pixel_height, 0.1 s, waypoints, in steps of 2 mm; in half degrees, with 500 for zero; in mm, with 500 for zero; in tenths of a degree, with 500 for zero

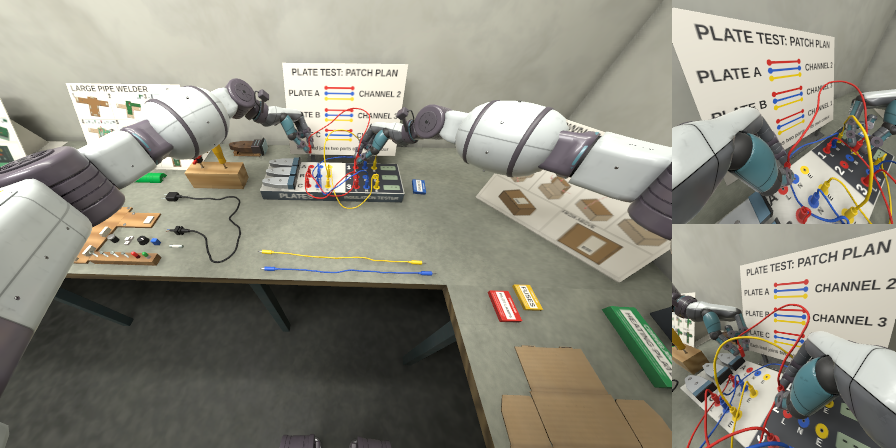R 81 444 655, -63 77 -13, -21 0 98, 0, tips 21 44 153, 24 70 154, 9 55 79. L -101 442 720, 53 81 -27, -44 -1 -90, 0, tips 22 -43 153, 24 -70 155, 9 -56 78. Base. Camera 1353, 0 78 63, 100 0 0

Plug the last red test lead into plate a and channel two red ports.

R358161443t502516495i503485495m499499500 L307150445499500500500t501493498i501507498m500500500 B500500500
